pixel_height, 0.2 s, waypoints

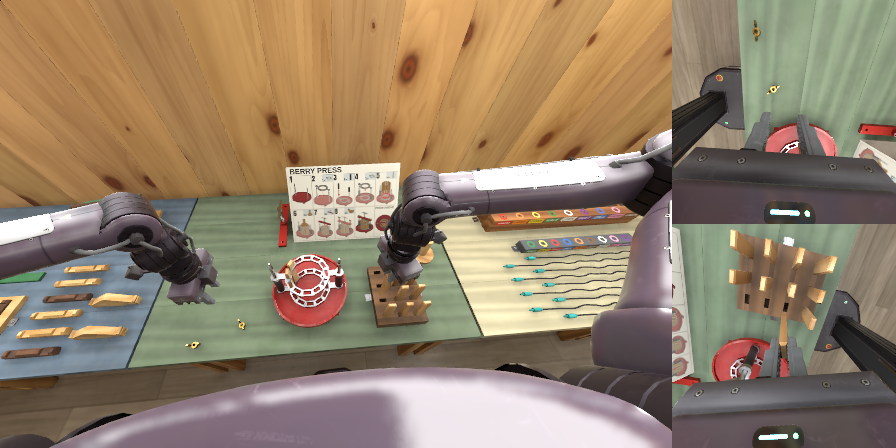R 144 550 260, -1 100 0, 37 0 -93, 9. L -315 554 215, 0 100 1, -7 -1 100, 34. Base. Camera 775, 0 79 62, 100 0 0

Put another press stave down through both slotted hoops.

R382269255500471500491 L211291221500500500500 B500500500
